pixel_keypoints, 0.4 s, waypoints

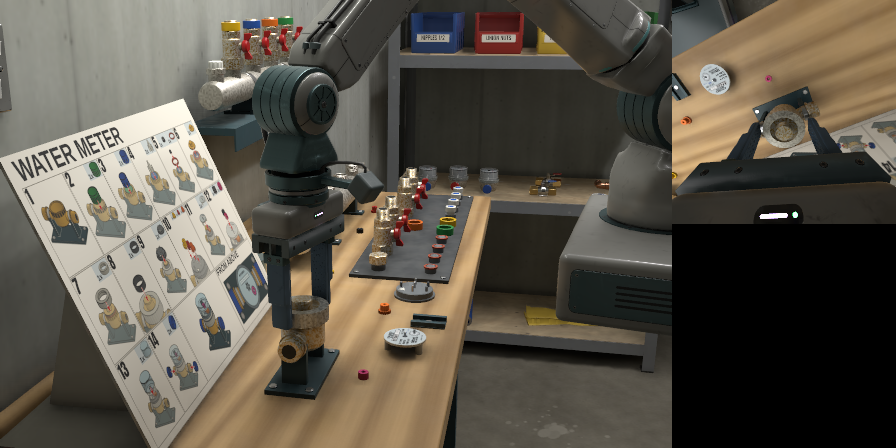R -37 89 880, 2 96 28, -51 25 -82, 68. Camera 401, -1 -96 -27

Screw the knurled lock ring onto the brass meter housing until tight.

R462462498453600503478642495
